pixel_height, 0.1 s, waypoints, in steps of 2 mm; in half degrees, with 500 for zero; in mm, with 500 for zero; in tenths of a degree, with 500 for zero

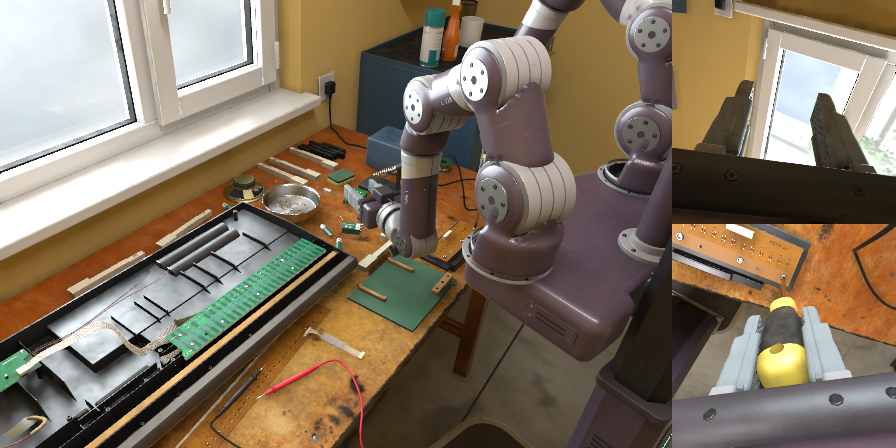R 372 615 1111, 0 100 0, 13 0 99, 32. L 77 620 1031, -44 6 90, -90 0 -44, 50. Base. Camera 1553, 2 57 82, 100 -4 0

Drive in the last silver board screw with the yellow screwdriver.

R486171471500414500468 L360189466500502500500 B500500500
